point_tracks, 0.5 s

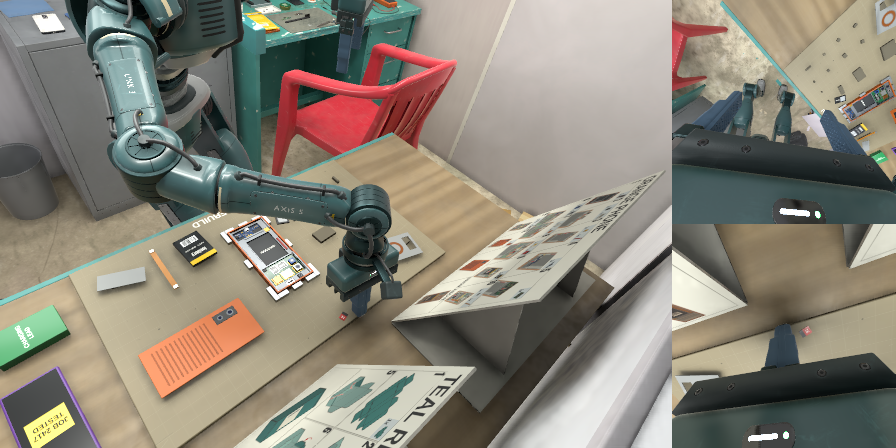R 41 144 693, -2 77 64, -81 36 -47, 0. L 27 -339 798, -12 68 72, -24 68 -69, 110. Base. Camera 614, 12 -68 -72
0: (363.1, 256.3, 0.616)
1: (362.9, 303.5, 0.697)
2: (353.9, 308.8, 0.688)
10: (358.2, -14.2, 0.712)
11: (340.9, 66.1, 0.753)
12: (355.4, 40.6, 0.843)
base: (0.000, 0.000, 0.000)

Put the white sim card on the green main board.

0: (363.6, 257.0, 0.616)
1: (364.2, 304.1, 0.697)
2: (353.9, 310.2, 0.686)
10: (358.8, -13.5, 0.711)
11: (341.4, 66.8, 0.753)
12: (355.8, 41.2, 0.842)
